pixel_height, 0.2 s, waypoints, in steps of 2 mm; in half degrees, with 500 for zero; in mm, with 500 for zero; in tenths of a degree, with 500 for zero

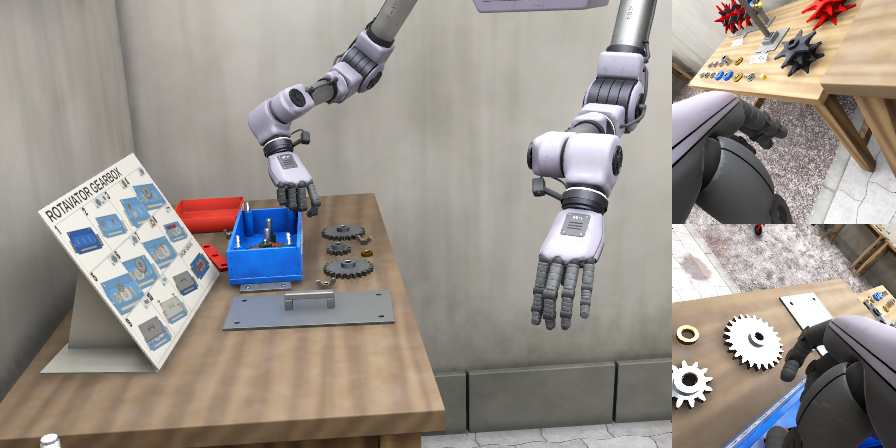R -99 454 1571, 0 100 0, 46 0 -89, 25, tips 15 19 109, 23 73 110, 5 44 74, -11 40 66, -27 38 59. L 299 452 1036, 0 100 0, 55 0 83, 96, tips 15 12 123, 26 -105 124, 5 -106 125, -16 -106 122, -40 -102 103. Base. Camera 1369, -2 29 96, 100 5 0

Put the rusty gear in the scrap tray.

R277220455500499500501t500500500i500500500m500500500r500500500l500500500 L557303458 B500500500
